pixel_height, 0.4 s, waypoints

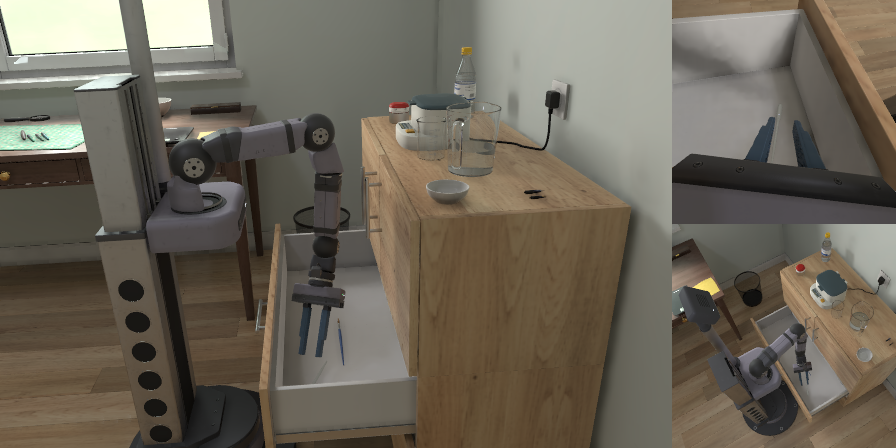R -99 853 1196, -17 82 -54, -95 1 31, 34. Camera 938, -2 39 92, 100 4 0

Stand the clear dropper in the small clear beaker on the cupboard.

R312362066500501502500
